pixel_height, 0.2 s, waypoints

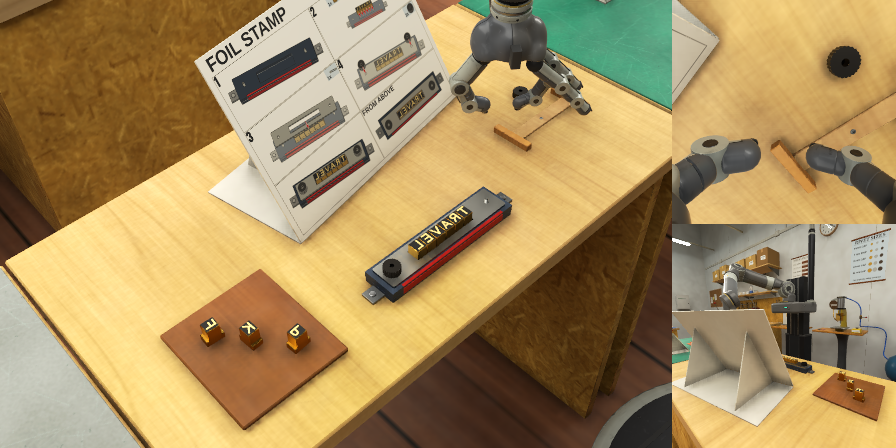R 212 846 1051, 0 100 0, 100 0 3, 35, tips 0 -31 158, 30 125 157, 0 28 160, -30 124 157. Camera 882, -5 72 69, 100 7 0

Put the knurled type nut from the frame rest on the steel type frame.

R518083030500458499501t500500499i500501500m500500500r500499501
